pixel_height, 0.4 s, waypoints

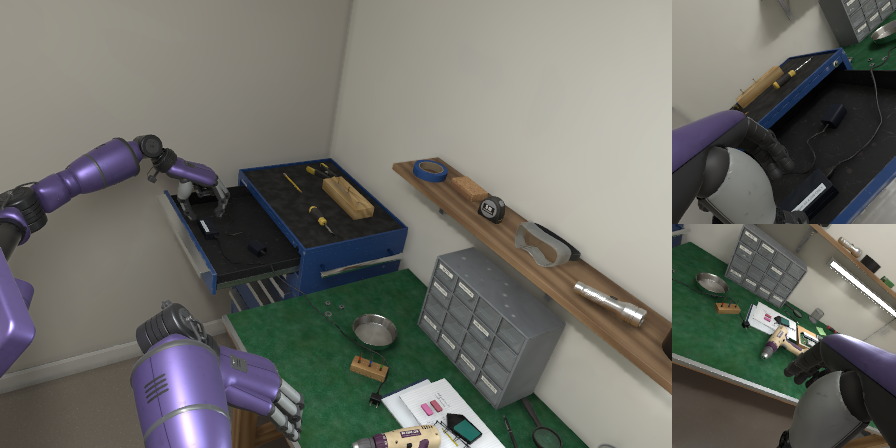R -56 1030 790, 0 100 0, 97 0 24, 168, tips 26 -18 216, 37 182 218, 7 183 219, -22 184 213, -49 181 180. L -335 1160 1803, 17 98 6, -93 18 -31, 68, tips 26 -34 218, 41 -129 220, 11 -129 220, -17 -70 115, -37 -68 104. Camera 1290, 8 53 84, 99 -14 0

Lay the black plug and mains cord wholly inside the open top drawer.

R242419260500500500500 L215212175508504475501t500500500r500500500l500500500
